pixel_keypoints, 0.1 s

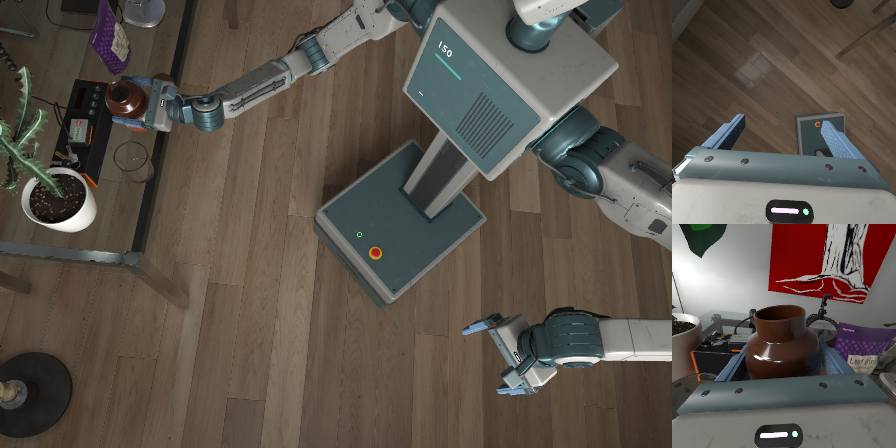R -510 -298 1182, -99 -16 4, 17 -98 10, 89. L 279 249 913, -36 37 86, -49 -85 17, 110. Camera 1987, 11 -31 -94

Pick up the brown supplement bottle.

R336327502285348508289285491 L694684500630652500668747500
